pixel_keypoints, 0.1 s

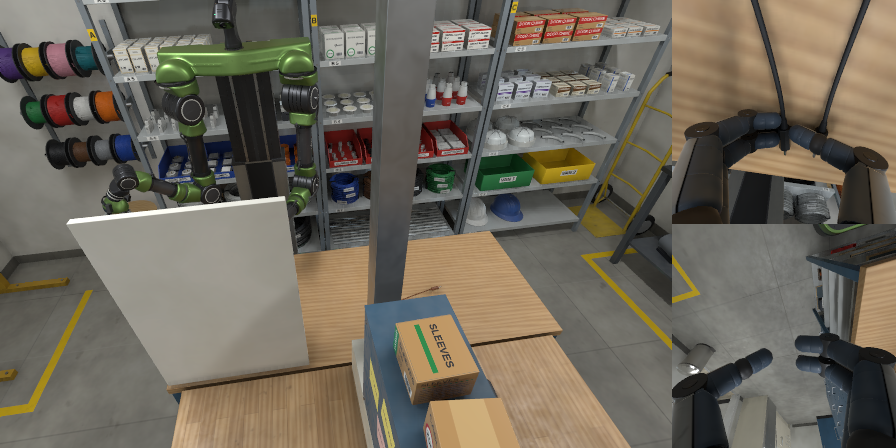R -826 32 1430, 2 90 44, 100 0 -5, 22, tips 0 -20 129, 12 19 130, -12 19 131. L -308 209 1536, 1 70 71, -96 20 -19, 8, tips 0 13 128, 12 -11 130, -12 -11 131. Base. Camera 1113, -3 -78 -63

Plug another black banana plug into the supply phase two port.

R280468500282511500295511500t500500501i500500500m500501500 L422547503425574504428573502t500500500i500503501m500501499 B500500500
